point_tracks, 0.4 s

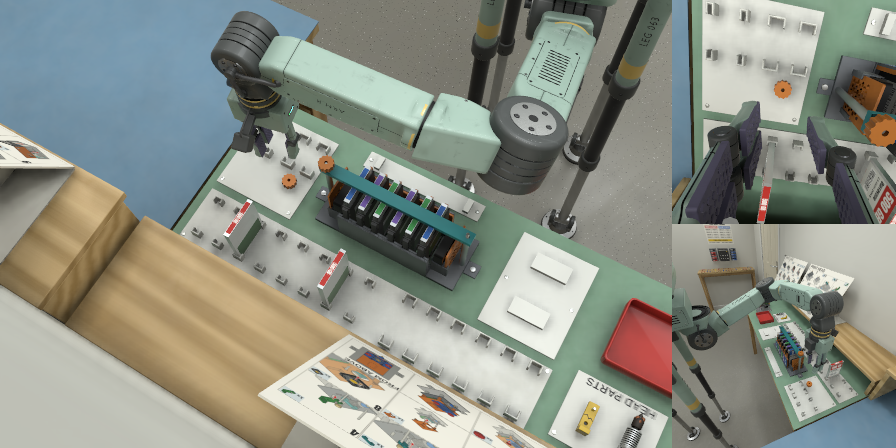R -91 -125 1155, 9 39 92, 93 30 -22, 38. Base. Camera 1146, -9 -39 -92
0: (262.8, 101.6, 1.045)
1: (259.7, 138.1, 1.161)
2: (293.7, 148.3, 1.148)
base: (0.000, 0.000, 0.000)

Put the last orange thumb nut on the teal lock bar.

0: (268.7, 119.8, 1.092)
1: (265.1, 153.1, 1.208)
2: (297.8, 163.2, 1.196)
